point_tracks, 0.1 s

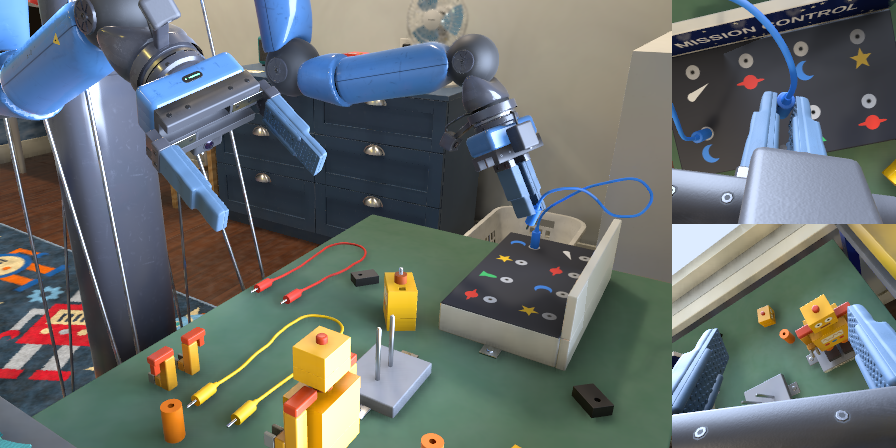R -59 -36 491, 64 72 -25, -73 48 -49, 94. L 277 -26 836, 37 93 1, -81 33 -48, 12. Base. Camera 444, 0 -93 -38
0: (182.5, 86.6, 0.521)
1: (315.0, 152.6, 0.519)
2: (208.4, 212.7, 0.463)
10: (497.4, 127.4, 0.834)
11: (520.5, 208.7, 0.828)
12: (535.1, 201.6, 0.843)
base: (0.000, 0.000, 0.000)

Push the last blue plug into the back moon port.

0: (182.4, 86.6, 0.521)
1: (314.8, 152.5, 0.519)
2: (208.2, 212.7, 0.463)
10: (505.0, 140.3, 0.826)
11: (541.0, 217.8, 0.806)
12: (549.4, 213.5, 0.817)
